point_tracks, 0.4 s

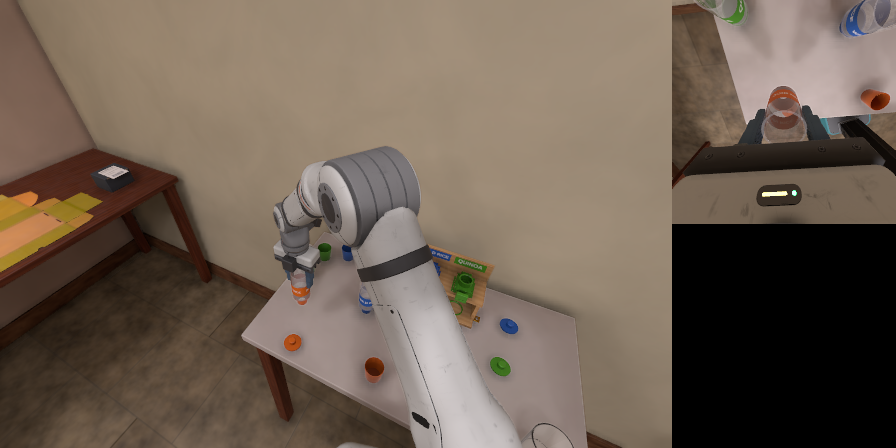R -99 151 837, 1 77 64, 89 29 -35, 51. Base. Camera 856, 0 -76 -65
0: (295.2, 246.8, 0.760)
1: (288.3, 273.6, 0.850)
2: (310.2, 282.7, 0.825)
base: (0.000, 0.000, 0.000)

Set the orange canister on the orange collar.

0: (330.3, 225.1, 0.762)
1: (320.4, 254.3, 0.852)
2: (342.1, 262.4, 0.828)
